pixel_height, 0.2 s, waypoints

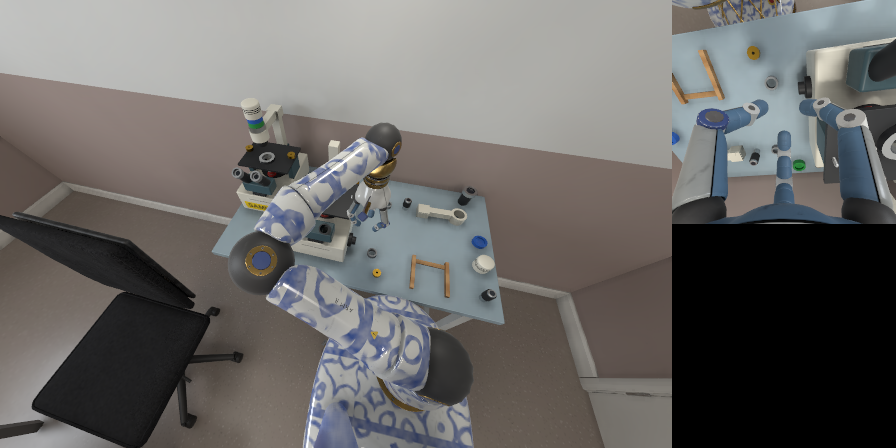R 94 533 374, 0 100 -8, -62 6 78, 42, tips 0 -29 147, 25 14 147, -25 15 147. Base. Camera 717, 0 83 56, 100 0 0

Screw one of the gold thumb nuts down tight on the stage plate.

R372232161499531497501t500500500i501500500m500500500 B500500500
